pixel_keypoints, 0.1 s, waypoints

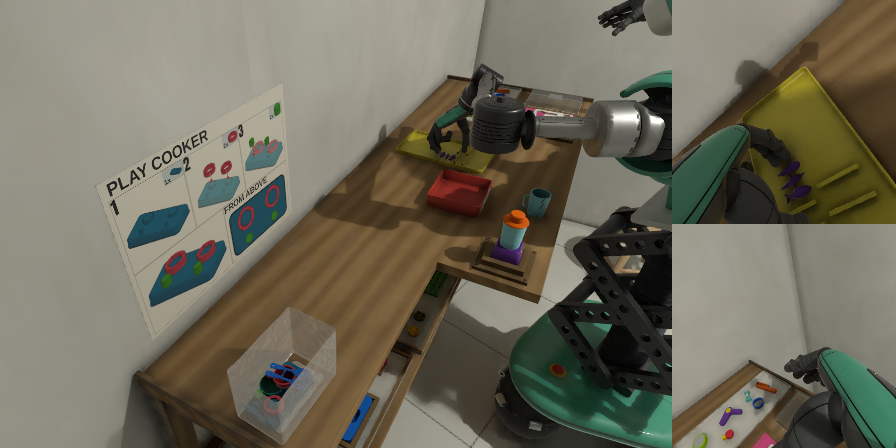R 800 -583 1359, -75 44 49, 10 -67 74, 96, tips 15 -12 123, 21 106 124, 4 106 125, -13 107 122, -28 104 102. L 329 -218 1330, 15 87 47, 87 10 -48, 59, tips 15 -10 125, 24 -84 125, 6 -84 125, -10 -41 66, -21 -39 60. Base. Camera 650, 0 -80 -60

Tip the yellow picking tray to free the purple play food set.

R815161500t500500500 L610326502628388500597387504i500500500m500500500r500500499l500500500
